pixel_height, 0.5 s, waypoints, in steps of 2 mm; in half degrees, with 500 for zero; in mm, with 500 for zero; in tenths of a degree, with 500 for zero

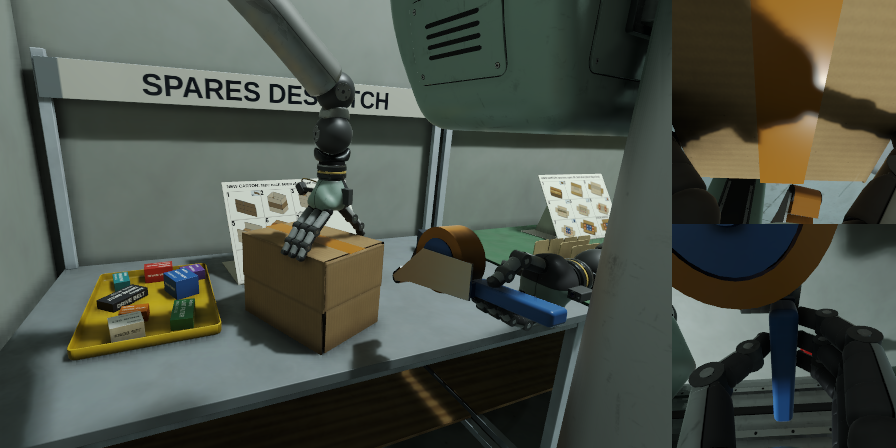R 238 220 482, -91 1 -41, 1 100 0, 16, tips 0 -18 145, 23 17 147, 0 15 146, -23 14 146. L -5 243 735, 0 100 1, 69 -1 72, 126, tips 0 102 126, 23 -100 130, 0 -100 130, -23 -100 131. Base. Camera 1247, 1 25 97, 100 -3 0

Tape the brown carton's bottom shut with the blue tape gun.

R495292514501500501485t500528486i500479491m500482492r500488495 L321250500500542500500t500496503i500503503m500501501r500501501 B500500500
